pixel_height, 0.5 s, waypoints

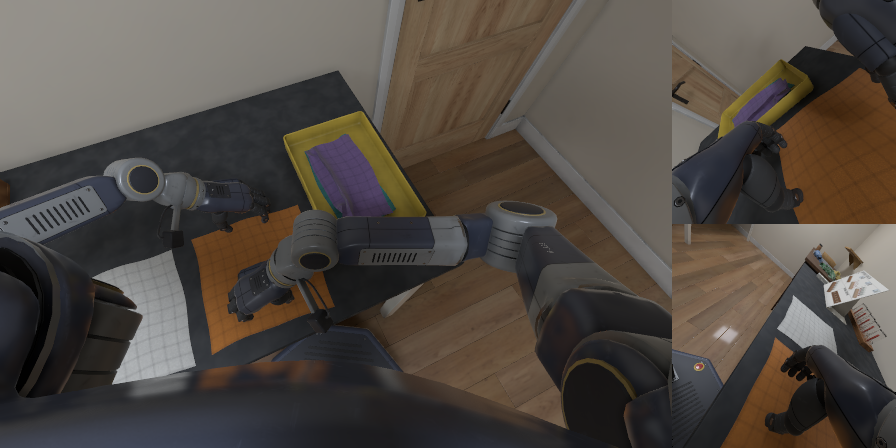R -132 601 112, -1 100 0, -94 -1 -34, 64, tips 15 8 125, 21 86 126, 4 86 125, -13 87 122, -27 89 109. L -198 600 293, 2 100 1, -94 2 -35, 63, tips 15 -8 125, 21 -86 125, 4 -86 125, -13 -87 122, -27 -89 109. Base. Head 6 64. Camera 653, 0 90 43, 100 0 0

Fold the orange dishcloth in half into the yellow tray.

R269310020500500500500t500500500i500500500m500500500r500500500l500500500 L248228021500500500501t500500500i500500500m500500500r500500500l500500500 B500500500 E500500
